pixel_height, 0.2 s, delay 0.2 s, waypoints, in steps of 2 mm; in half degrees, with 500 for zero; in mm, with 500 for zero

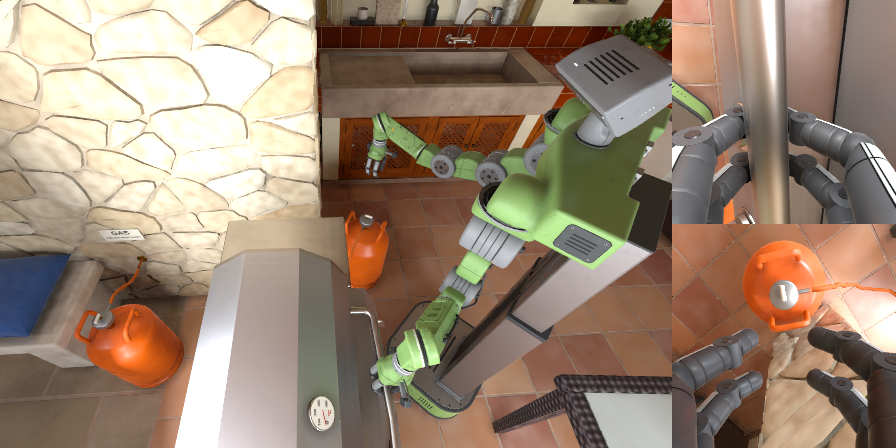R 203 951 1123, 0 100 0, -52 1 -85, 35, tips 19 -26 147, 18 25 147, -18 26 147, -18 -25 146. L 141 950 216, -26 96 -9, -96 -26 -5, 0, tips 18 -3 143, 18 -12 145, -18 -12 144, -18 -4 141. Camera 1860, 2 77 64, 100 -2 0

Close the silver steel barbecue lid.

R375169455500499500501t500501500i500500500m500500499r500500500 L381383456498498500500t500483488i500532481m500532481r500477484
